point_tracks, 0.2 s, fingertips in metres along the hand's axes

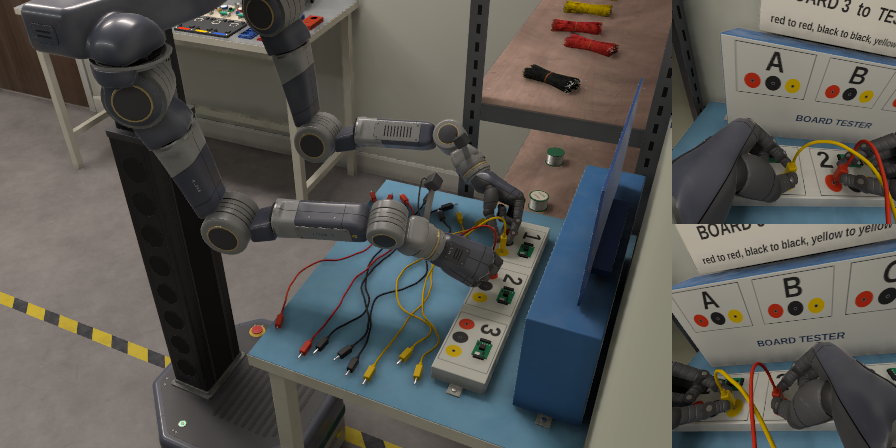R 290 72 1280, 54 23 81, 74 33 -58, 1, tips 15 36 124, 16 58 126, 7 45 63, -10 43 56, -22 42 51. L 330 25 1346, -8 98 -18, -97 -4 23, 0, tips 16 -37 125, 16 -58 126, 7 -45 63, -10 -43 56, -22 -42 51. Base. Camera 896, -5 -80 -59
0: (465.1, 248.7, 1.183)
1: (484.7, 259.2, 1.286)
2: (494.3, 263.2, 1.274)
3 thumb: (0.015, 0.036, 0.124)
4 index: (0.016, 0.058, 0.126)
5 middle: (0.007, 0.045, 0.063)
6 ring: (-0.010, 0.043, 0.056)
7 little: (-0.022, 0.042, 0.051)
10: (504.5, 176.6, 1.367)
11: (497.0, 235.3, 1.348)
12: (507.5, 235.7, 1.343)
13 thumb: (0.016, -0.037, 0.125)
14 index: (0.016, -0.058, 0.126)
15 middle: (0.007, -0.045, 0.063)
16 ring: (-0.010, -0.043, 0.056)
17 little: (-0.022, -0.042, 0.051)
base: (0.000, 0.000, 0.000)

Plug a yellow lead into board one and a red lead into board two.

0: (465.0, 251.2, 1.186)
1: (484.6, 261.5, 1.290)
2: (493.9, 265.4, 1.278)
3 thumb: (0.016, 0.045, 0.121)
4 index: (0.017, 0.048, 0.123)
7 little: (-0.021, 0.041, 0.051)
10: (504.3, 178.5, 1.370)
11: (496.8, 237.1, 1.351)
12: (507.2, 237.5, 1.347)
13 thumb: (0.018, -0.047, 0.122)
14 index: (0.018, -0.048, 0.123)
17 little: (-0.021, -0.041, 0.052)
